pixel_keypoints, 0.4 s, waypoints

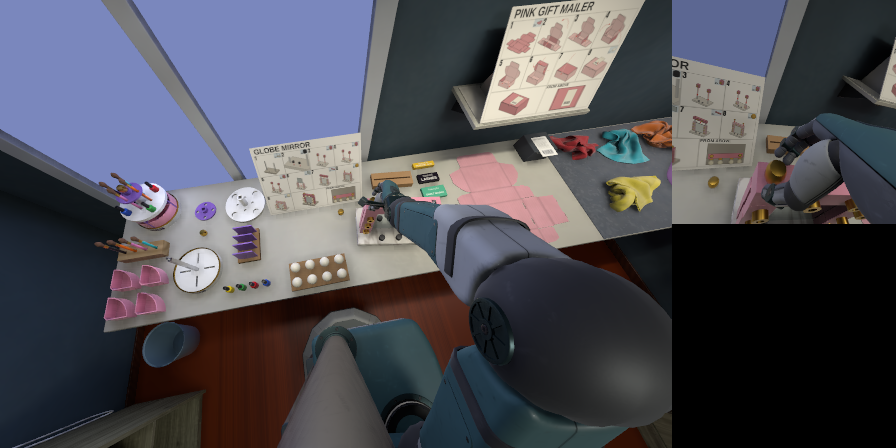R 124 -75 725, -30 24 92, 41 -84 35, 37, tips 15 21 125, 24 73 125, 7 72 125. Base. Head 80 67. Camera 913, 0 -39 -92

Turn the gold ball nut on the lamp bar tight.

R540432500538475499535453501t500500500i500500500m500501500 B500500500 E500500
